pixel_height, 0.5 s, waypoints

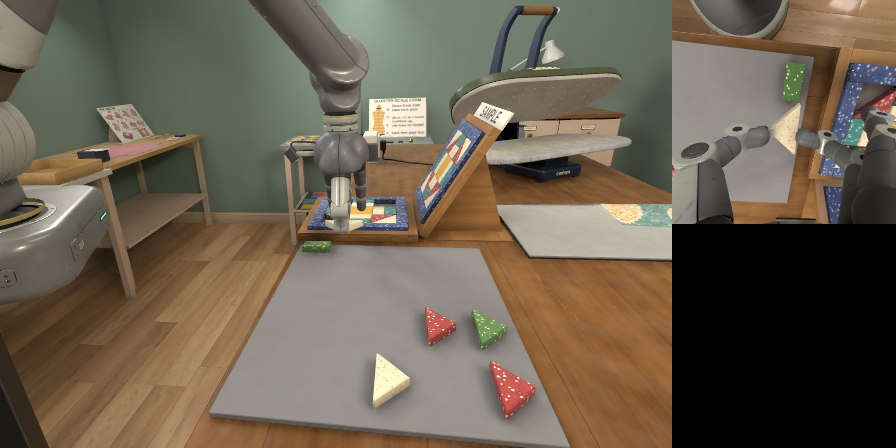R 5 270 699, 0 100 2, 9 -2 100, 31, tips 0 -30 158, 30 106 170, 0 24 160, -30 105 171. Base. Camera 340, -1 36 93, 100 4 0

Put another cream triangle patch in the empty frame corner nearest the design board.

R330209066500568500485t500502499i500500500m500496498r500501500 B500500500
